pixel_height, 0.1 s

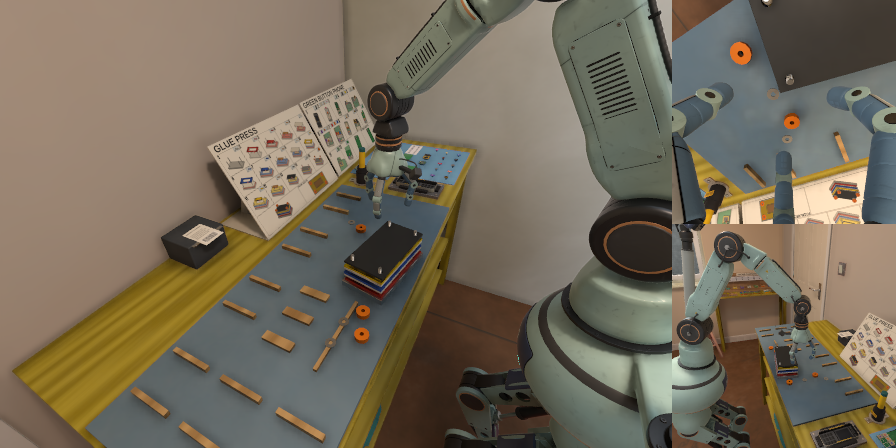R 104 436 703, -1 100 -1, -100 -1 -9, 89, tips 0 -58 147, 44 25 147, -42 24 147. Base. Camera 575, -3 58 82, 100 5 0

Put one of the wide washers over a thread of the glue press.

R382206107501507500481t500509500i490494494m510494492
